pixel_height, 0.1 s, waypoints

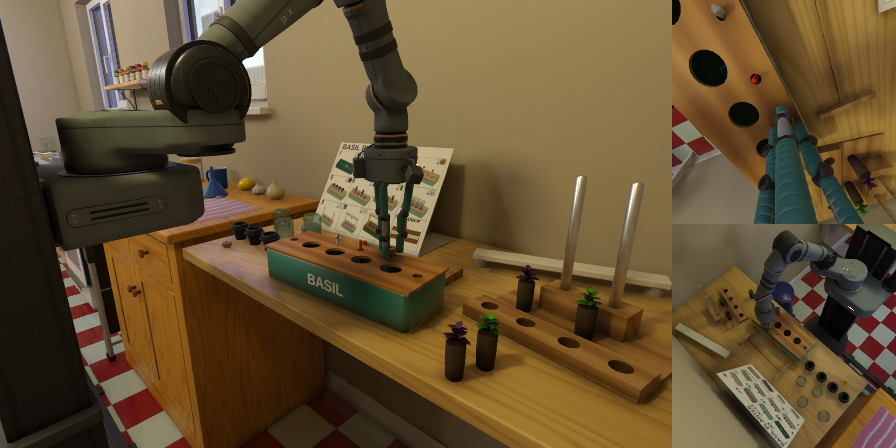R 102 267 742, 0 100 0, 46 0 89, 25. Base. Camera 370, -1 28 96, 100 2 0

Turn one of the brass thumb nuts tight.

R389245103501579500492 B500501500
